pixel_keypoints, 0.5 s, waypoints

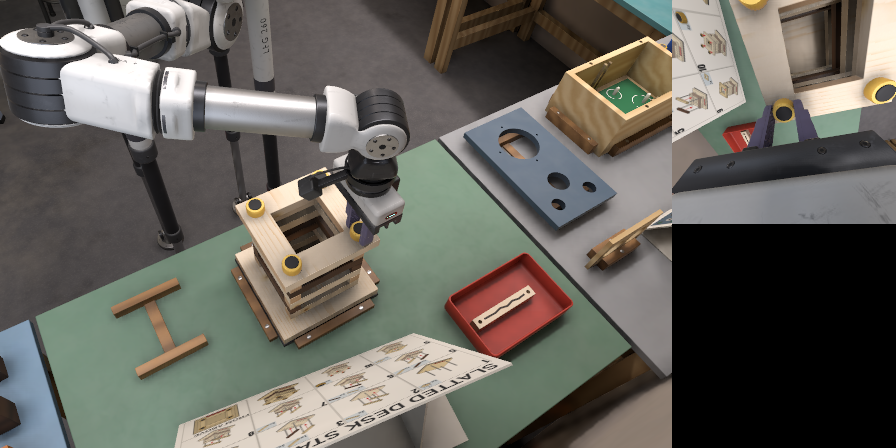R 37 7 764, -6 56 83, -53 -72 45, 27. Base. Camera 841, 6 -56 -83

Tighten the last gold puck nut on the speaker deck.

R531432501534526497511483505 B500500500
